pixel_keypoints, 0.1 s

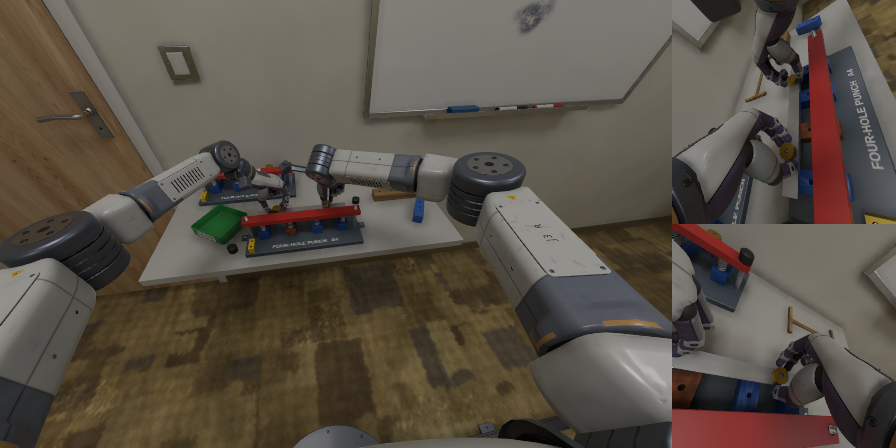R -29 -69 744, 0 72 69, 15 -68 72, 27, tips 15 26 125, 24 68 126, 6 68 125, -10 40 66, -22 39 60. L -188 -52 727, 0 73 69, -81 40 -43, 28, tips 16 -25 124, 24 -68 125, 6 -68 125, -10 -40 66, -21 -39 60. Base. Head -9 44. Camera 517, 0 -72 -69

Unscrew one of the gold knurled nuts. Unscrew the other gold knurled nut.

R489418501488472507491462496t500504500i500496499m500495500r500500500l500500500 L432425501434477507446472495t499497500i500504500m500505500r500500500l500500500 B500500500
